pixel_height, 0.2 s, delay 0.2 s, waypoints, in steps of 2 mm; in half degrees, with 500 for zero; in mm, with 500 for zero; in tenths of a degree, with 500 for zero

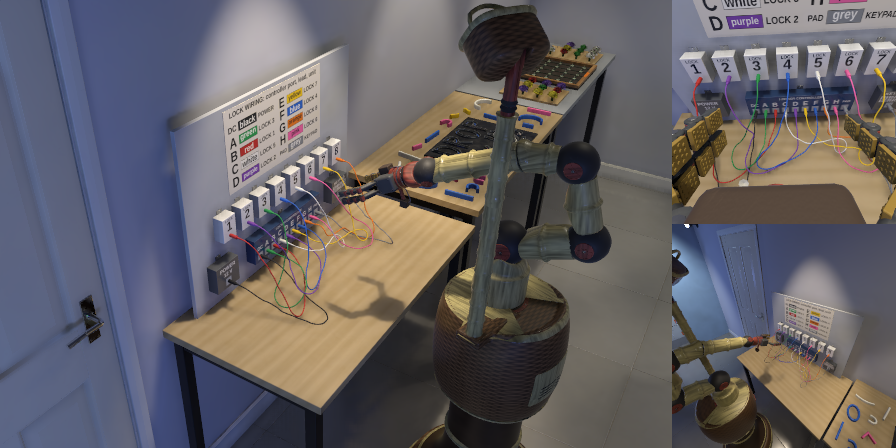R 65 1053 1865, -75 47 47, 54 0 84, 132. Base. Camera 1453, 1 54 84, 100 -1 0

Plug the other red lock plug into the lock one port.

R360181201500519501500 B500500500
